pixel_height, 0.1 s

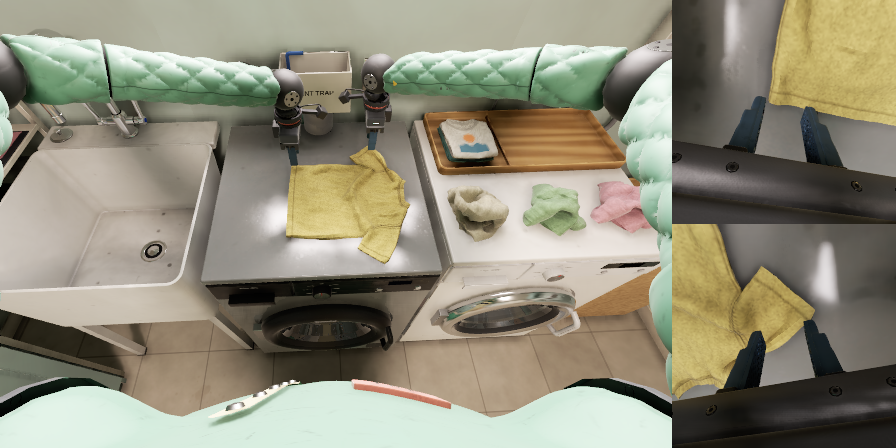R 105 653 728, 0 100 0, 0 0 100, 41. L -119 653 664, 0 100 0, 0 0 -100, 38. Base. Head 0 56. Camera 722, 0 84 55, 100 0 0

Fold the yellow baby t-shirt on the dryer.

R369143048500500500500 L295160048501500500497 B500500500
